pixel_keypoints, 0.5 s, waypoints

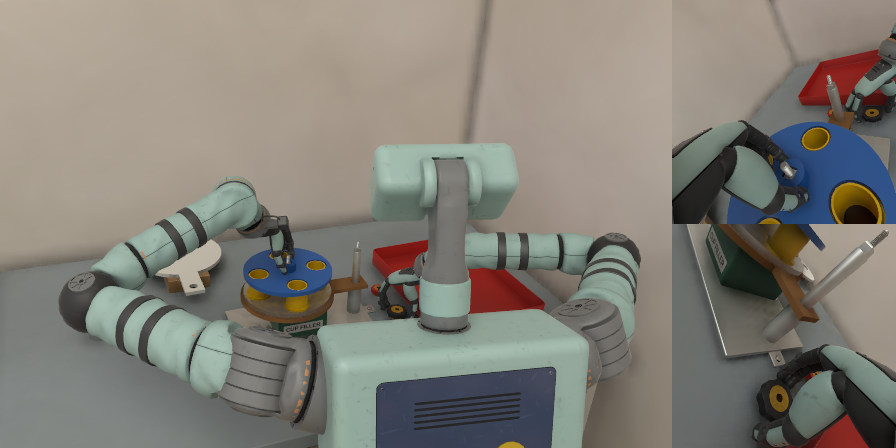R 128 179 1414, -6 89 46, -78 -33 54, 50, tips 13 8 104, 20 71 105, 5 71 105. L -94 75 1309, 26 89 37, -24 43 -87, 17, tips 13 -19 105, 13 -61 105, 5 -36 62. Base. Camera 812, 5 -89 -45

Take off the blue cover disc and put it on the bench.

R567539493576625492546604495t500500500i500500500m500500500 L432471499449559505452551494t504463483i505536483m500500495 B500500500
